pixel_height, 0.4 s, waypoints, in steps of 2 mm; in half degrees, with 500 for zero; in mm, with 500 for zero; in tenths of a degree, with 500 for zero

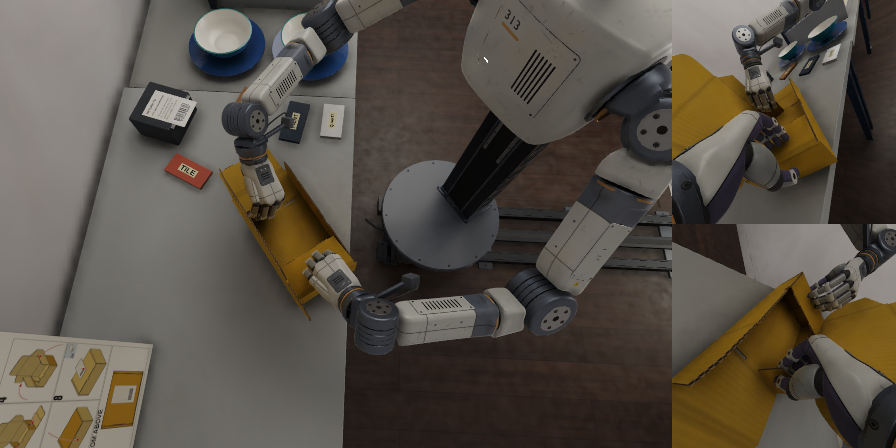R -157 899 348, -29 93 -22, 60 0 -80, 0, tips 17 42 124, 22 54 125, 3 53 125, -12 52 121, -27 52 108. L 6 862 185, -11 98 17, 59 21 -78, 44, tips 15 -17 125, 21 -76 126, 5 -75 124, -12 -77 122, -27 -79 109. Base. Camera 1728, 1 95 33, 100 -1 0

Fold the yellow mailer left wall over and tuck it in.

R263208412501500499500t500531484i498482491m501490494r500497499l500500500 L330278415489500493491t500493500i500505500m500498501r500507500l500508500 B500500500
